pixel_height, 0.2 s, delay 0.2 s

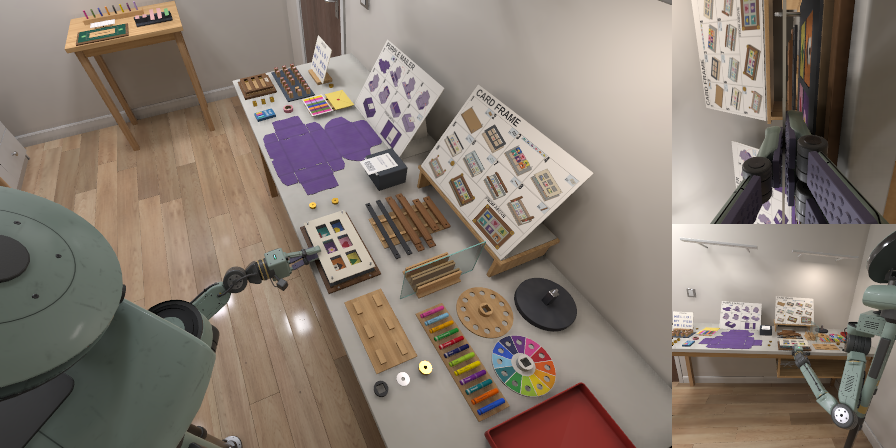R -100 884 619, 93 0 38, 0 100 0, 1. Base. Camera 920, -3 77 63, 100 4 0

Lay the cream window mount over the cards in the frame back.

R314251033499500502499 B500500500
